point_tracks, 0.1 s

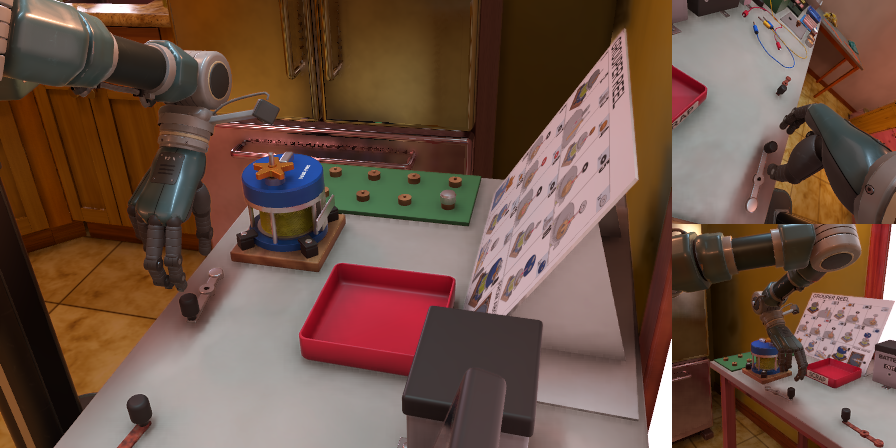R -179 47 849, 6 85 52, -32 51 -80, 60, tips 15 10 124, 24 84 125, 6 84 125, -10 40 66, -21 39 59. Base. Camera 554, -6 -85 -52
0: (170.8, 174.0, 0.787)
1: (204.0, 244.1, 0.881)
2: (172.1, 279.8, 0.817)
3: (0.015, 0.010, 0.124)
4: (0.024, 0.084, 0.125)
5: (0.006, 0.084, 0.125)
6: (-0.010, 0.040, 0.066)
7: (-0.021, 0.039, 0.059)
base: (0.000, 0.000, 0.000)

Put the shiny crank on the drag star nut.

0: (166.4, 183.6, 0.786)
1: (196.9, 252.3, 0.881)
2: (171.5, 289.6, 0.815)
3: (0.016, 0.009, 0.124)
4: (0.024, 0.085, 0.125)
6: (-0.010, 0.040, 0.065)
